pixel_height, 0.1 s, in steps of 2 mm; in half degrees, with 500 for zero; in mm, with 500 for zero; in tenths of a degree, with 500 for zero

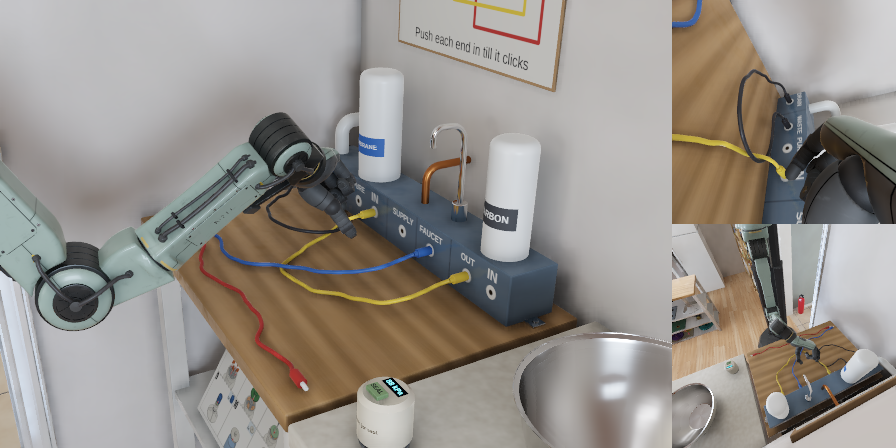R 15 521 1172, 55 81 19, -16 -12 98, 42, tips 19 14 144, 19 99 145, 8 52 90, -14 49 79. Base. Camera 1465, 0 41 91, 100 0 0

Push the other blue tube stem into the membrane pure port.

R318209473511517519501t500500500m500500499r500500500 B500500500
